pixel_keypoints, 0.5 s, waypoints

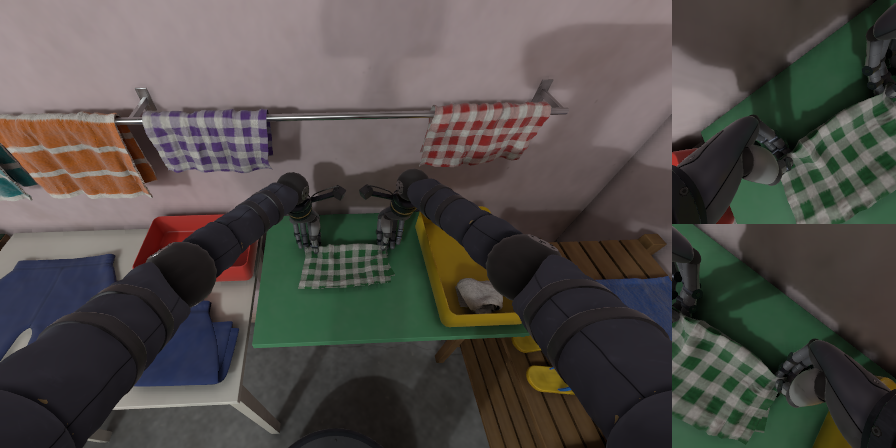R 131 61 846, -8 94 32, -10 -33 94, 0, tips 16 44 122, 22 56 125, 4 54 124, -13 51 121, -27 52 109. L -54 67 839, 13 93 33, -2 34 -94, 0, tips 15 -41 123, 20 -55 126, 5 -54 124, -12 -48 120, -27 -51 109. Base. Head 0 50. Camera 1528, 0 -64 -77

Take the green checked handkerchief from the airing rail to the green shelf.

R552465502546528508544521516t502514494i498489496m500497499r500500500l500500500 L471469502479531513480526512t502484493i500512495m500503498r500500500l500500500 B500500500 E501500
